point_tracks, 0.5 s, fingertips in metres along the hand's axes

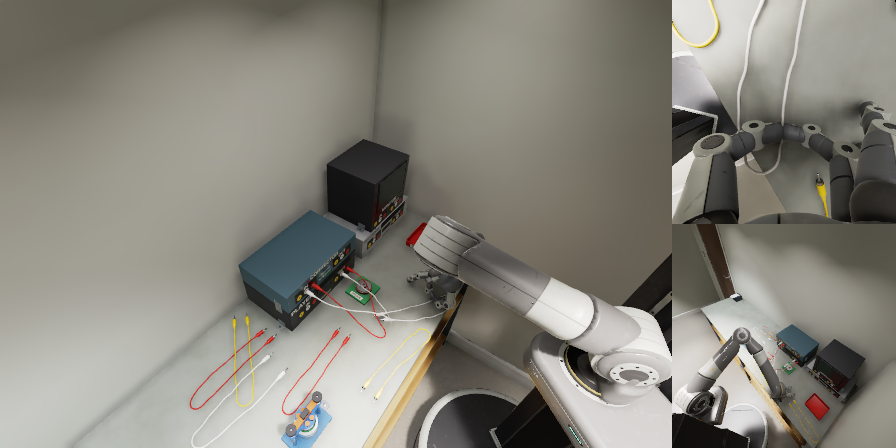R 349 270 1212, -20 75 63, -43 -65 63, 0, tips 0 -12 158, 30 104 172, 0 7 161, -30 113 167. Base. Camera 1017, -1 -75 -67
0: (445.7, 276.4, 1.136)
1: (433.7, 300.2, 1.205)
2: (430.3, 295.9, 1.218)
3 thumb: (0.000, -0.012, 0.158)
4 index: (0.030, 0.104, 0.172)
5 middle: (0.000, 0.007, 0.161)
6 ring: (-0.030, 0.113, 0.167)
base: (0.000, 0.000, 0.000)

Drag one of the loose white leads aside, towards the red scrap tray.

0: (449.6, 273.3, 1.126)
1: (436.9, 297.6, 1.195)
2: (433.4, 293.2, 1.207)
3 thumb: (0.000, 0.011, 0.141)
4 index: (0.030, 0.095, 0.176)
5 middle: (0.000, -0.029, 0.131)
6 ring: (-0.030, 0.105, 0.172)
